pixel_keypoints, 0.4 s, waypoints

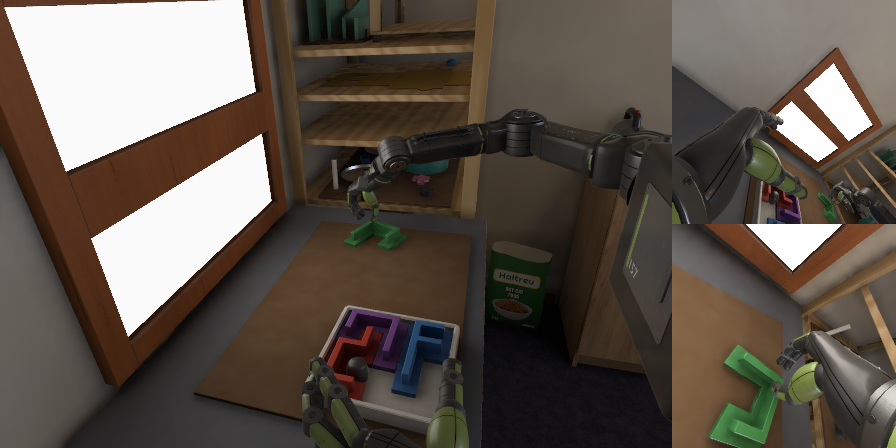R 81 -23 1128, 19 80 57, -74 -27 61, 26, tips 15 26 124, 23 68 125, 7 67 125, -10 40 66, -22 39 60. L 43 129 369, -6 -42 91, 100 -1 6, 96, tips 15 12 123, 21 -106 124, 4 -106 125, -13 -107 122, -28 -104 102. Base. Camera 570, -6 -89 -46

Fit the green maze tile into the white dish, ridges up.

R522443510537504507522496511t500500501i500500500m500500500r500500500l500500500 L580897501
